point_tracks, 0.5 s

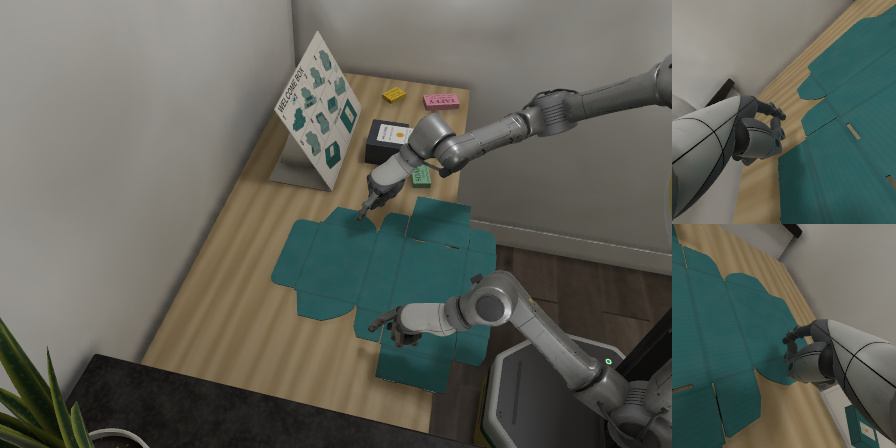R 116 -46 1319, -10 60 79, -91 28 -32, 0, tips 27 86 102, 31 119 131, 6 44 71, -11 41 63. L 140 246 1074, -21 71 67, 97 25 4, 0, tips 27 -85 102, 32 -119 132, 5 -44 70, -11 -40 63. Base. Camera 1806, 0 -66 -75
0: (388.7, 173.3, 1.224)
1: (383.7, 204.0, 1.323)
2: (376.9, 206.0, 1.316)
3: (0.027, 0.086, 0.102)
4: (0.031, 0.119, 0.131)
5: (0.006, 0.044, 0.071)
6: (-0.011, 0.041, 0.063)
10: (420.3, 306.2, 0.994)
11: (406.6, 342.0, 1.075)
12: (397.3, 339.7, 1.074)
13: (0.027, -0.085, 0.102)
14: (0.032, -0.119, 0.132)
15: (0.005, -0.044, 0.070)
16: (-0.011, -0.040, 0.063)
base: (0.000, 0.000, 0.000)

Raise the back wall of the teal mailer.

0: (390.6, 171.5, 1.225)
1: (385.3, 202.5, 1.323)
2: (378.5, 204.5, 1.317)
4: (0.031, 0.118, 0.131)
5: (0.006, 0.043, 0.070)
6: (-0.011, 0.040, 0.063)
10: (422.9, 303.6, 0.994)
11: (408.6, 339.7, 1.075)
12: (399.4, 337.3, 1.074)
13: (0.027, -0.086, 0.103)
14: (0.032, -0.118, 0.132)
15: (0.006, -0.044, 0.070)
base: (-0.050, -0.110, 0.158)
